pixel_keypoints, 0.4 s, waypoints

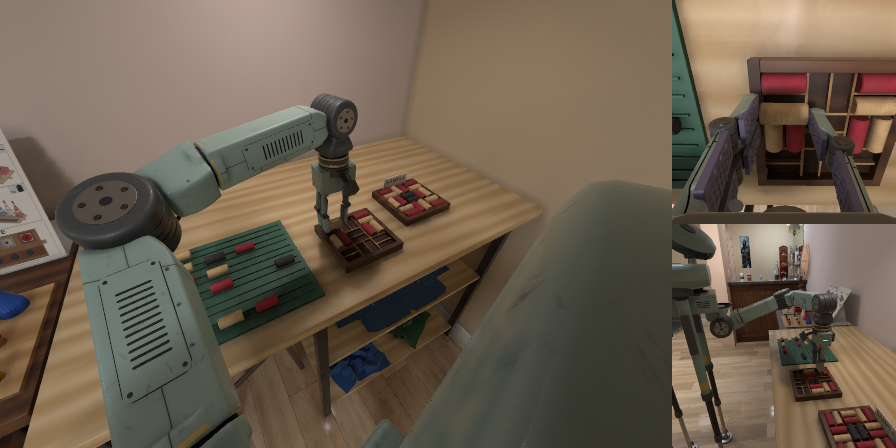R -5 -14 642, 0 77 64, 87 -31 37, 43. Base. Camera 473, 0 -76 -65

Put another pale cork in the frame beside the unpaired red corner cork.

R497428502487497504507486500 B500500500
